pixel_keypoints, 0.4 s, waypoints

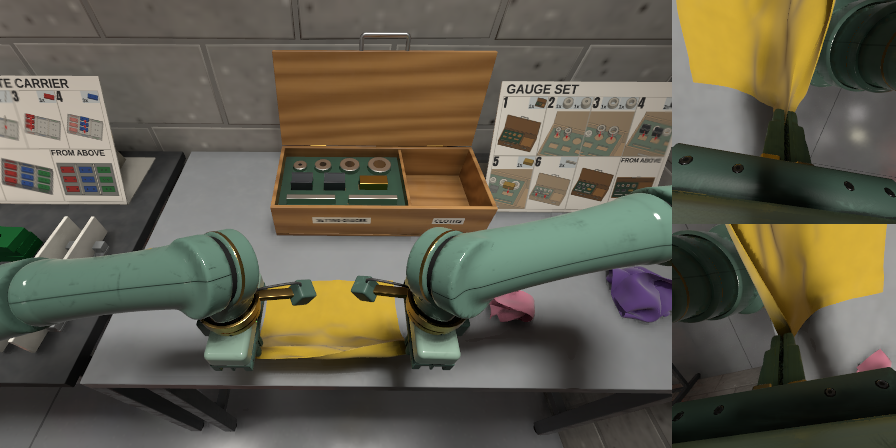R 115 179 475, -1 64 77, 3 -77 64, 2. L -122 181 475, 0 64 77, -1 77 -64, 3. Base. Head 0 50. Camera 602, 0 -64 -77

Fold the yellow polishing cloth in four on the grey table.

R595649495577712492575683499 L397651493415714491418686497 B500500500
